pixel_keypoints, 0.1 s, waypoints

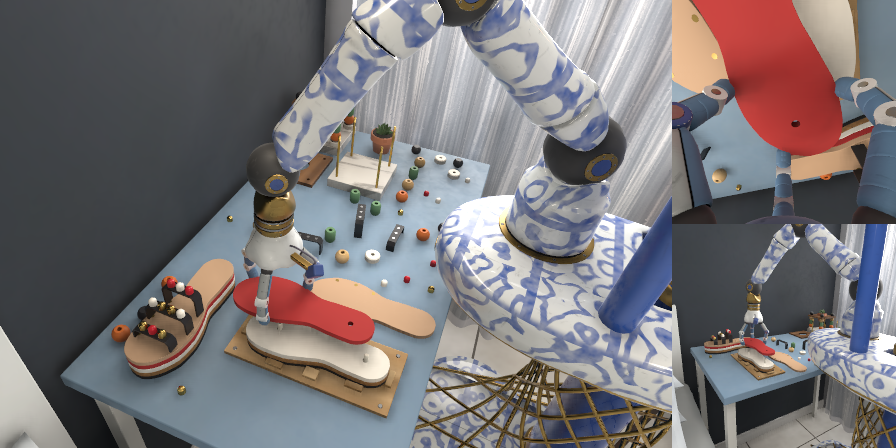R -105 115 831, -7 76 65, -95 15 -28, 99, tips 0 -57 147, 52 29 146, -49 28 147. Base. Camera 1490, 6 -76 -65

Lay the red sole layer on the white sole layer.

R452551458481618460420637464t500520498i469483495m529490497 B500501500
